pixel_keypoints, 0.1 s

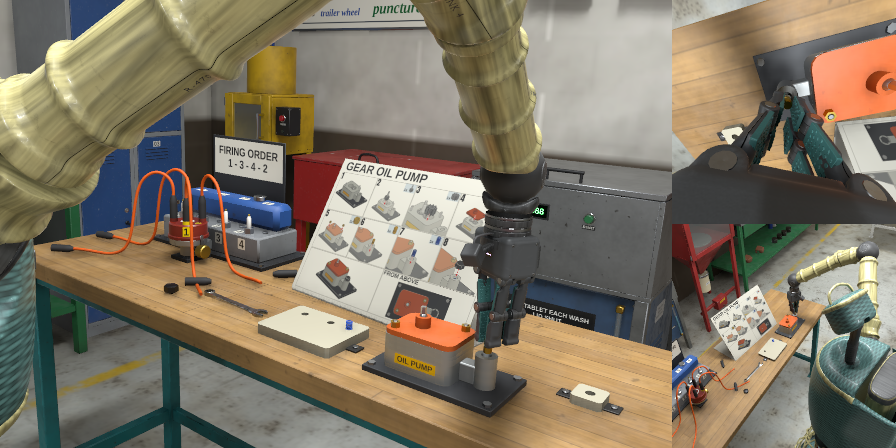R 231 153 921, -3 97 23, -37 -23 90, 11. Camera 447, 3 -97 -23

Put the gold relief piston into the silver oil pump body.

R667543501665668503654657499
